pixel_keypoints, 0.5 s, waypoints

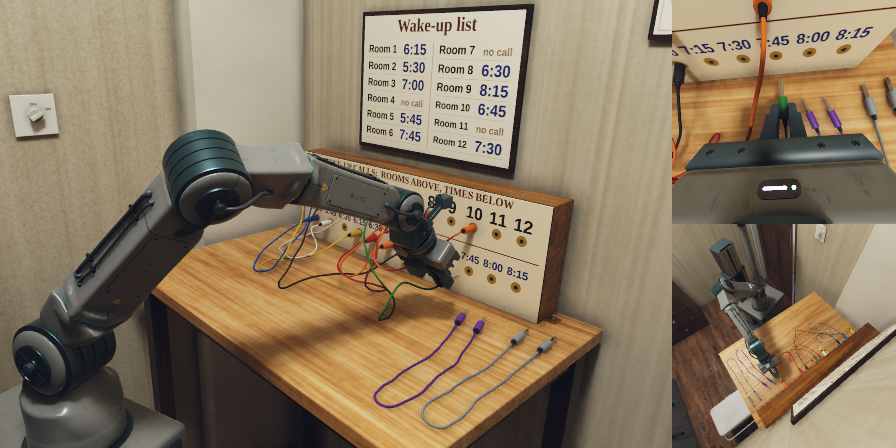R 209 108 1062, 47 60 65, 67 23 -70, 12. Camera 497, 2 -95 -31

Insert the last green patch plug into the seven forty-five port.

R589525523607575517615579525
